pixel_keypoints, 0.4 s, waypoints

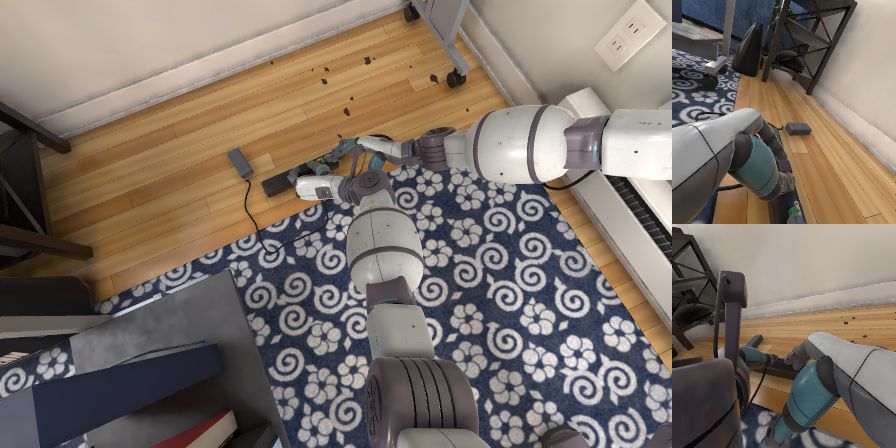R 32 -131 854, -58 59 56, -57 -79 23, 119, tips 21 -14 152, 30 130 154, 6 131 154. L -89 -153 872, -31 -52 80, 90 -42 8, 11, tips 23 -37 153, 23 -80 154, 9 -56 78. Camera 844, -5 -27 -96

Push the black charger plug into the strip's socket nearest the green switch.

R539380500526456500496399500t500500500i500500500m496499501 L478444502474413503461422502t500502500i500498499m500501501
